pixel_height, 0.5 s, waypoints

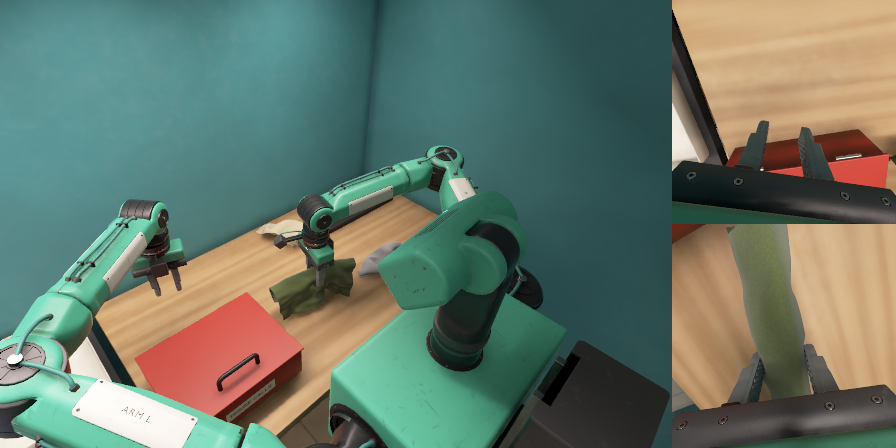R -29 751 753, 0 100 1, -50 -1 86, 45. L -374 698 647, 1 100 1, 91 -1 41, 35. Base. Camera 841, 2 61 79, 100 -3 0

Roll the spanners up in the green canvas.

R321257131500500500494 L167286143 B500500500
